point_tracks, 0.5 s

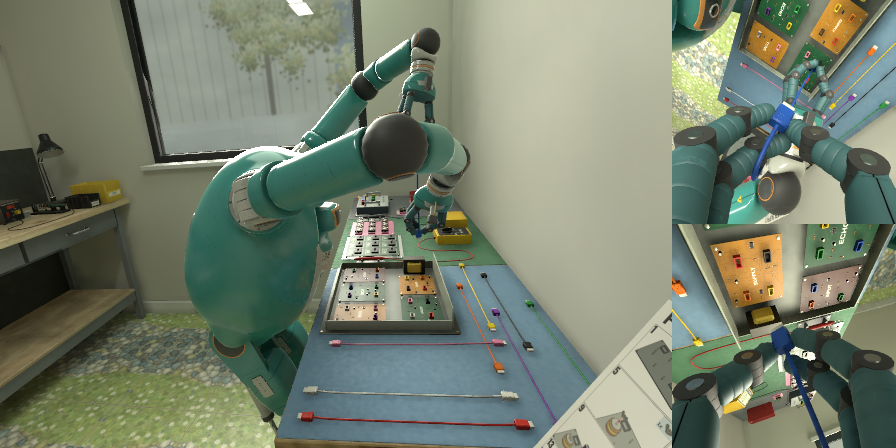R 218 11 952, -11 63 77, -98 -22 3, 6, tips 0 -13 146, 12 13 147, -12 7 146. L 198 -230 929, -14 99 -3, 93 14 35, 0, tips 0 9 145, 12 -15 148, -12 -1 143. Base. Camera 501, -8 -96 -28
0: (433.7, 195.6, 0.860)
1: (423.8, 228.4, 0.952)
2: (414.0, 226.2, 0.953)
3: (0.000, -0.013, 0.146)
4: (0.012, 0.013, 0.147)
5: (-0.012, 0.007, 0.146)
10: (419.1, 86.0, 0.933)
11: (416.4, 133.1, 0.933)
12: (409.7, 131.3, 0.925)
13: (0.000, 0.009, 0.145)
14: (0.012, -0.015, 0.148)
15: (-0.012, -0.001, 0.143)
base: (0.000, 0.000, 0.000)

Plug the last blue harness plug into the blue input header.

0: (433.7, 195.6, 0.860)
1: (422.7, 228.1, 0.952)
2: (415.1, 226.4, 0.952)
3: (0.000, -0.001, 0.141)
4: (0.012, 0.001, 0.142)
5: (-0.012, 0.000, 0.143)
10: (419.1, 85.9, 0.933)
11: (416.4, 133.0, 0.933)
12: (409.7, 131.2, 0.926)
13: (0.000, -0.001, 0.140)
14: (0.012, 0.000, 0.142)
15: (-0.012, 0.001, 0.143)
